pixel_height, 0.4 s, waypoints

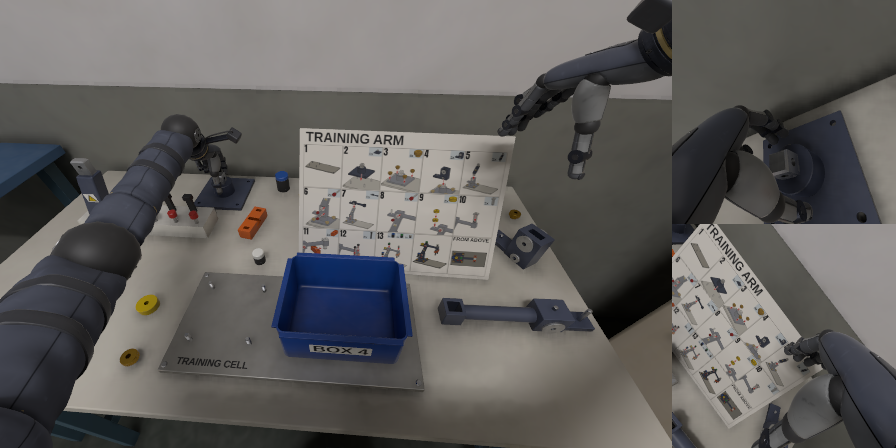R 277 194 349, 0 100 0, -31 0 95, 96, tips 15 -12 123, 21 106 124, 4 106 125, -13 107 122, -28 104 102. L -328 471 663, 1 100 0, 19 0 -98, 77, tips 15 -1 125, 24 -93 125, 6 -93 125, -10 -40 67, -22 -39 60. Base. Head 2 44. Camera 525, 0 70 72, 100 0 0

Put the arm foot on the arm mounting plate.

R538146331t500500500i500500500m500500500r500500500l500500500 L221184033500499500499t500500500i500500499m501500500l500500500 B500500500
